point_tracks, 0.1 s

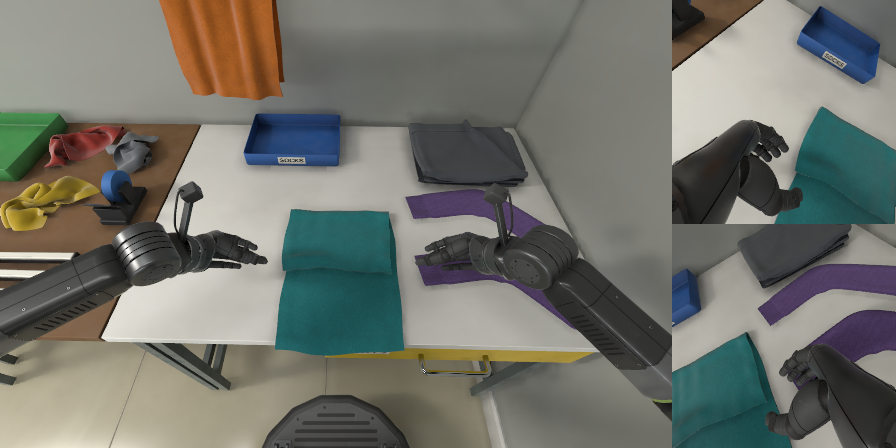R 187 64 637, -77 29 57, 52 -23 82, 52, tips 15 13 124, 21 80 125, 4 80 125, -12 81 122, -28 82 109. L -165 62 639, 77 30 56, 51 24 -82, 52, tips 15 -13 124, 21 -80 125, 4 -80 125, -12 -80 121, -28 -83 109. Base. Head 0 52. Camera 1438, 0 -61 -79
0: (488.3, 239.2, 0.569)
1: (421.4, 260.2, 0.608)
2: (431.4, 249.2, 0.667)
3: (0.015, 0.013, 0.124)
4: (0.021, 0.080, 0.125)
5: (0.004, 0.080, 0.125)
6: (-0.012, 0.081, 0.122)
7: (-0.028, 0.082, 0.109)
10: (194.2, 237.0, 0.571)
11: (259.7, 259.0, 0.609)
12: (249.2, 247.8, 0.669)
13: (0.015, -0.013, 0.124)
14: (0.021, -0.080, 0.125)
15: (0.004, -0.080, 0.125)
16: (-0.012, -0.080, 0.121)
17: (-0.028, -0.083, 0.109)
base: (0.000, 0.000, 0.000)
head: (0.000, 0.907)

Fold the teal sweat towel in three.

0: (488.1, 240.2, 0.561)
1: (422.5, 265.5, 0.605)
2: (431.0, 248.9, 0.661)
3: (0.015, 0.014, 0.124)
10: (194.5, 237.7, 0.565)
11: (258.7, 263.7, 0.606)
12: (249.8, 247.1, 0.664)
15: (0.004, -0.081, 0.125)
16: (-0.012, -0.081, 0.121)
17: (-0.028, -0.082, 0.109)
head: (0.000, 0.906)
